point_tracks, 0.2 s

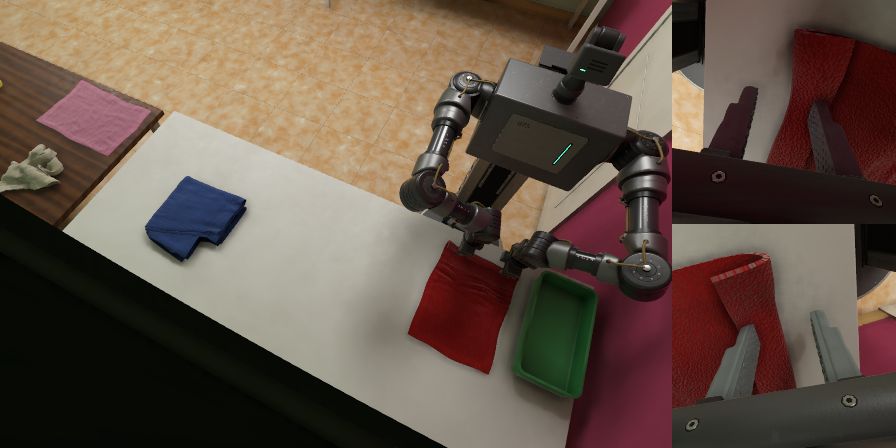R 471 83 1363, 9 28 96, 44 -87 22, 43. L 611 151 1329, 8 28 96, -44 87 -22, 42. Base. Camera 1272, 1 -45 -89
0: (471.2, 237.6, 1.248)
1: (459.4, 253.0, 1.356)
2: (465.6, 238.0, 1.370)
10: (517.5, 258.6, 1.215)
11: (501.6, 272.8, 1.323)
12: (507.4, 257.3, 1.336)
base: (0.000, 0.000, 0.000)

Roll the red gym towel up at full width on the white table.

0: (471.9, 235.5, 1.253)
1: (459.8, 252.1, 1.358)
2: (465.8, 237.3, 1.374)
10: (518.1, 256.6, 1.220)
11: (501.9, 271.9, 1.325)
12: (507.5, 256.5, 1.341)
